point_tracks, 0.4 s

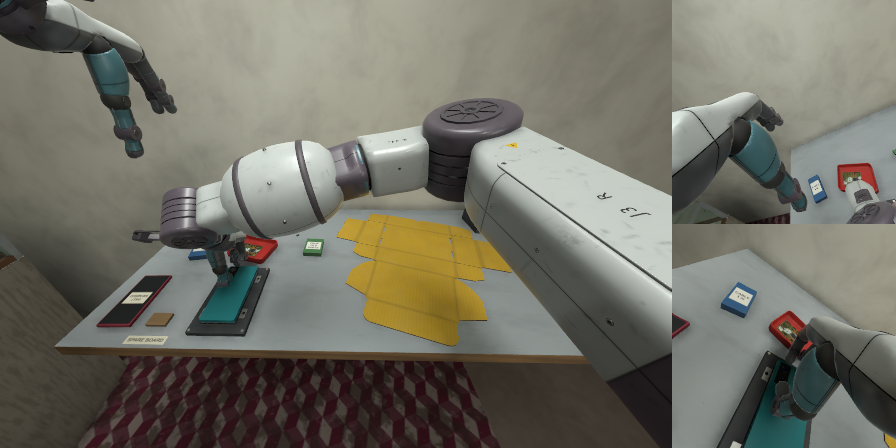R -264 127 586, -1 87 49, 2 -49 87, 22, tips 24 29 134, 25 86 136, 8 56 78. L -321 -175 388, -7 62 78, 13 78 -61, 119, tips 22 14 152, 30 -130 154, 6 -130 154. Base. Camera 1244, 0 -85 -52
0: (223.0, 232.6, 0.527)
1: (230.6, 277.1, 0.568)
2: (237.2, 266.3, 0.604)
3: (0.024, 0.029, 0.134)
4: (0.025, 0.086, 0.136)
5: (0.008, 0.056, 0.078)
10: (96.6, 32.9, 0.294)
11: (132.3, 144.6, 0.345)
12: (163.0, 103.5, 0.430)
13: (0.022, 0.014, 0.152)
14: (0.030, -0.130, 0.154)
15: (0.006, -0.130, 0.154)
base: (0.000, 0.000, 0.000)

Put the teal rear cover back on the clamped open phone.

0: (223.0, 233.9, 0.527)
1: (232.1, 276.1, 0.575)
2: (236.2, 269.2, 0.598)
3: (0.025, 0.032, 0.133)
4: (0.025, 0.083, 0.135)
5: (0.009, 0.056, 0.078)
10: (96.5, 32.9, 0.294)
11: (132.2, 144.7, 0.345)
12: (163.0, 103.6, 0.430)
